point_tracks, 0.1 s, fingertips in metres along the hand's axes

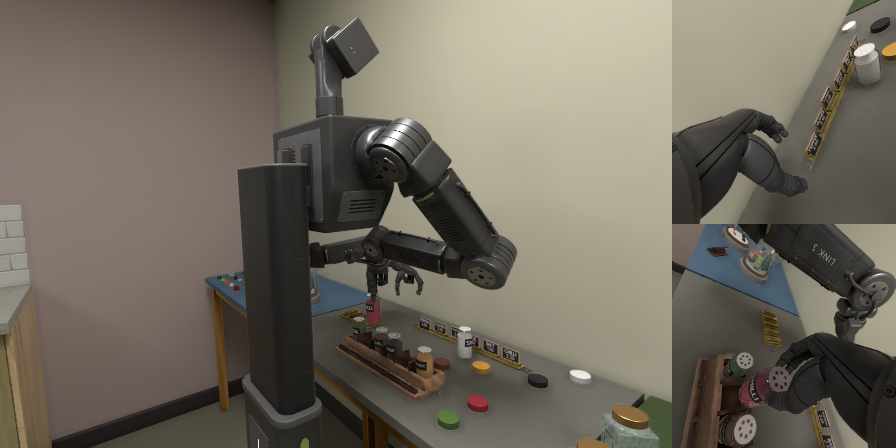R 111 212 1092, 4 99 11, 7 -11 99, 30, tips 13 15 104, 20 59 105, 5 58 105, -8 34 50, -15 29 52. L 252 236 1273, 4 99 11, -100 4 -7, 58, tips 12 -4 105, 20 -75 106, 5 -75 106, -8 -34 55, -17 -32 51. Base. Camera 1341, -3 -99 -11
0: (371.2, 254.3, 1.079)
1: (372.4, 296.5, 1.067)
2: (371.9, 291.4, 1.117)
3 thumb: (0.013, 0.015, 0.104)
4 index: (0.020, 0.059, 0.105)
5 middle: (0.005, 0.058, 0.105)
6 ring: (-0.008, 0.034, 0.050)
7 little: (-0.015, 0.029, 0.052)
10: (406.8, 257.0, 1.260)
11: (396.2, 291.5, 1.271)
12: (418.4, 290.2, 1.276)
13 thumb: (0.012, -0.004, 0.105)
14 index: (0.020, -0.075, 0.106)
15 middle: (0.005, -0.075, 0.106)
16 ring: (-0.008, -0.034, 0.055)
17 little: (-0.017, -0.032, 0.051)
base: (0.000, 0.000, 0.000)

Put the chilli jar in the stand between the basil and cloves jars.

0: (367.7, 264.1, 1.085)
1: (368.6, 305.2, 1.081)
2: (368.8, 301.2, 1.117)
3 thumb: (0.014, 0.039, 0.098)
4 index: (0.019, 0.046, 0.102)
5 middle: (0.005, 0.046, 0.101)
7 little: (-0.014, 0.029, 0.052)
10: (407.0, 257.0, 1.260)
11: (396.3, 291.5, 1.270)
12: (418.5, 290.3, 1.276)
13 thumb: (0.013, -0.003, 0.105)
15 middle: (0.006, -0.075, 0.106)
